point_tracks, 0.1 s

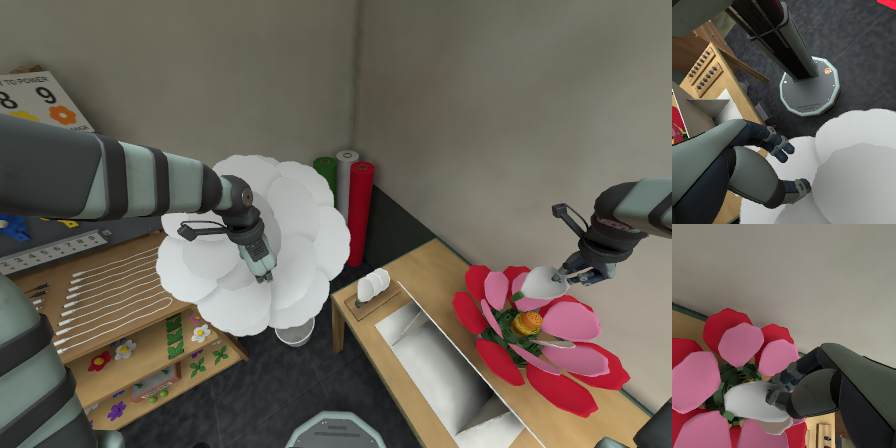R 519 125 519, -29 67 68, 96 22 19, 0, tips 12 33 104, 20 41 105, 5 44 105, -8 37 47. L -181 97 509, -31 32 89, -58 -81 9, 31, tips 13 -18 104, 20 -61 106, 5 -61 105, -8 -34 55. Base. Camera 826, 0 -71 -71
0: (618.5, 245.6, 0.437)
1: (555.6, 276.2, 0.517)
2: (562.3, 277.7, 0.521)
3: (0.012, 0.033, 0.104)
4: (0.020, 0.041, 0.105)
5: (0.005, 0.044, 0.105)
6: (-0.008, 0.037, 0.047)
10: (254.5, 255.5, 0.402)
11: (249.2, 256.4, 0.512)
12: (261.3, 274.9, 0.507)
13: (0.013, -0.018, 0.104)
14: (0.020, -0.061, 0.106)
15: (0.005, -0.061, 0.105)
16: (-0.008, -0.034, 0.055)
base: (0.000, 0.000, 0.000)

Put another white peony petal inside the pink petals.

0: (665.5, 262.3, 0.411)
1: (589.0, 288.4, 0.496)
2: (596.8, 291.4, 0.498)
3: (0.015, 0.046, 0.099)
4: (0.019, 0.037, 0.103)
5: (0.004, 0.039, 0.102)
10: (254.5, 255.5, 0.402)
11: (249.1, 256.3, 0.512)
12: (261.3, 275.0, 0.507)
15: (0.005, -0.061, 0.106)
